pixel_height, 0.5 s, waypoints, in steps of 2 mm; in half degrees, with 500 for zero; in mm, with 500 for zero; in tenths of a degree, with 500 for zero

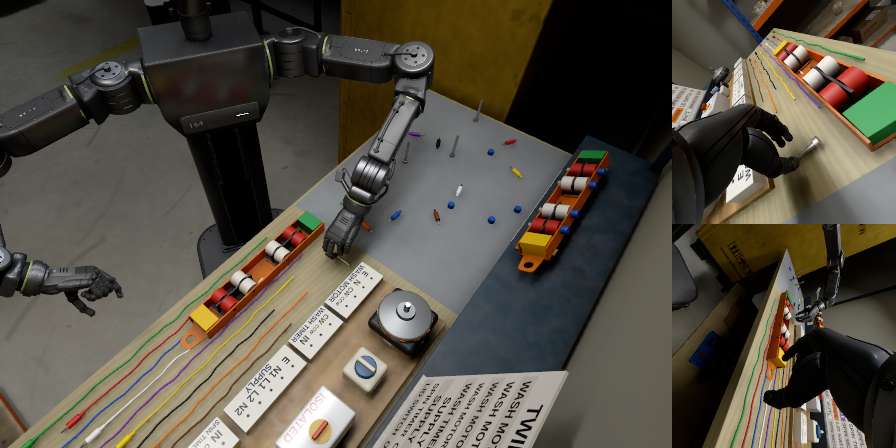R -455 777 399, 37 88 -30, 80 -14 58, 31, tips 13 10 105, 13 69 106, 5 37 62, -8 33 55, -18 32 50. L 9 845 579, 0 100 0, 62 0 78, 21, tips 12 -22 104, 20 -56 105, 5 -56 105, -8 -34 55, -18 -33 50. Base. Camera 1748, 1 79 61, 100 -1 0

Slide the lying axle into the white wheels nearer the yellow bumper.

R103301486t500499500i500500500m500500500r500500499l500500500 L333250442500500500501t500500500i500500500m500500500r500500501l500500500 B500500500
